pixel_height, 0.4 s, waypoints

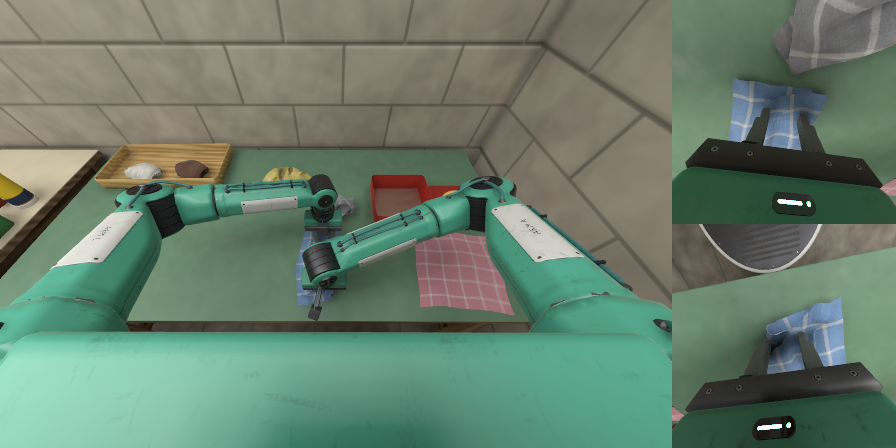R -29 643 227, 0 100 9, -100 0 0, 41. L -38 641 392, 0 99 -11, 100 0 0, 41. Base. Head 0 54. Camera 660, 0 81 58, 100 0 0

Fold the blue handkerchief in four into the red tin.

R325287014 L323239017 B500500500
